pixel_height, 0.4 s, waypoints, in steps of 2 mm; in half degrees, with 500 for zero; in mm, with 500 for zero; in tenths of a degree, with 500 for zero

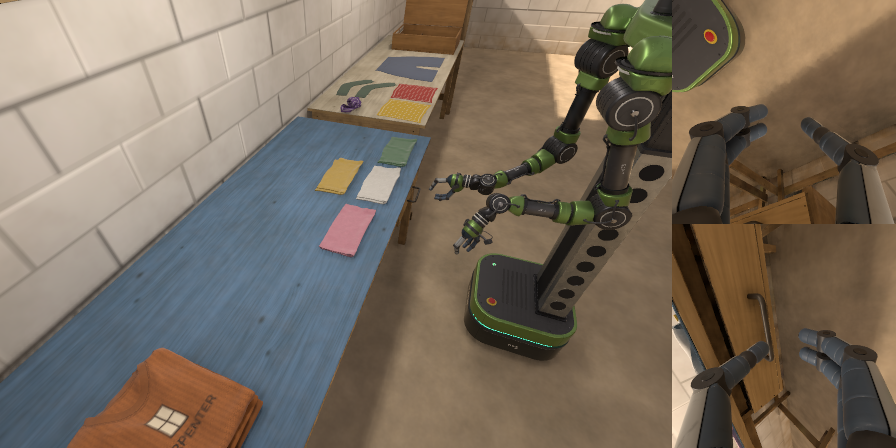R 460 996 1338, -68 67 28, 62 74 -25, 32, tips 0 -25 145, 12 24 146, -12 24 146. L 493 1006 965, -12 99 5, -87 -8 -49, 36, tips 0 28 146, 12 -26 147, -12 -26 146. Base. Camera 1725, -1 67 75, 100 2 0

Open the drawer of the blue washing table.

R424191364502500504499t500499501i500500500m500500500 L460249366500483495501t500500500i500499500m500500500 B500500500
